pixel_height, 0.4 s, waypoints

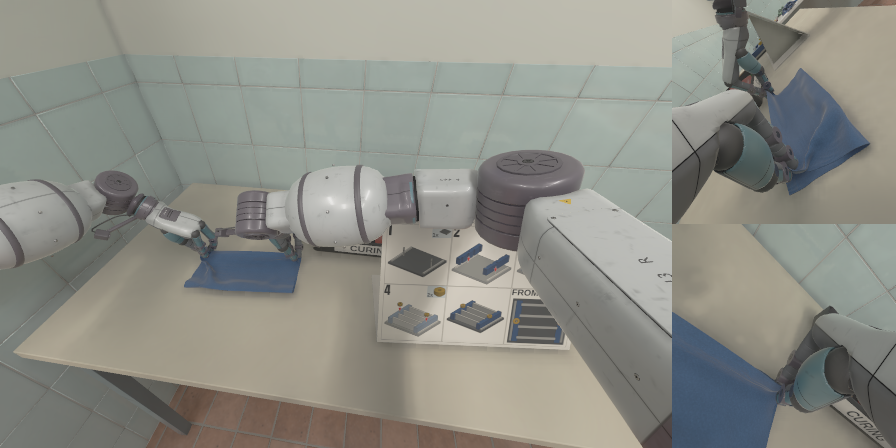R -124 546 520, 17 98 -3, 11 1 99, 0, tips 18 52 154, 29 63 155, 6 62 155. L -378 549 535, 19 97 15, -98 18 10, 0, tips 17 -50 153, 32 -58 154, 6 -64 156. Base. Head 6 40. Camera 589, 0 64 77, 100 0 0

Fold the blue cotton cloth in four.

R293252034500500500500t507530487i499479491m501490495 L205249033500500500501t507472489i496515493m501512494 B500500500
